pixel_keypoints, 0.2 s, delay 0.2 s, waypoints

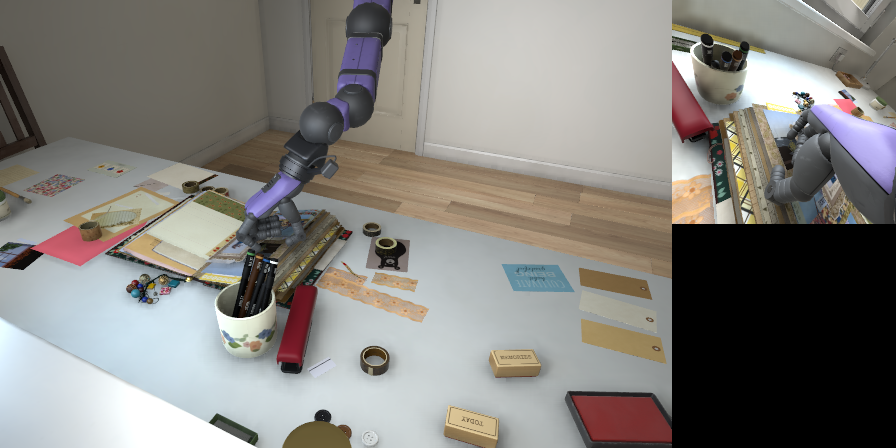R -110 46 824, 9 93 37, -94 20 -27, 23, tips 16 19 106, 16 77 106, 6 36 87, -9 32 78, -18 32 71. Base. Camera 511, -1 -85 -52

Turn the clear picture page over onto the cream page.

R426440504447532502426539504t500500500i500500500m500501500r500500500l500500501 B500500500
